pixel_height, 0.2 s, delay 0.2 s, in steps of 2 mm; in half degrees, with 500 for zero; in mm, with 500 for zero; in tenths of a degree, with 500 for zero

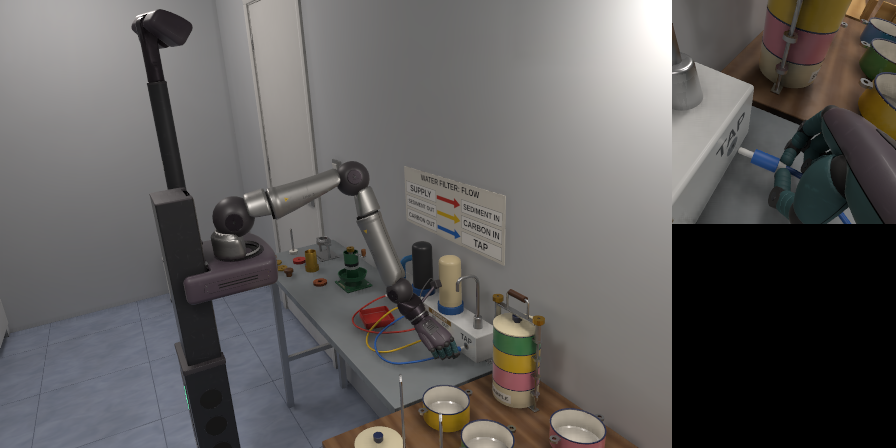R 254 858 1287, 34 93 16, 42 0 -91, 0, tips 18 37 106, 19 54 108, 7 45 62, -10 43 56, -22 42 51. Base. Camera 1701, -3 32 95, 100 9 0

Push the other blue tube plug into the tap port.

R454353422501500499500t502518489i504483489m500499500r500499500l501499500 B500500500
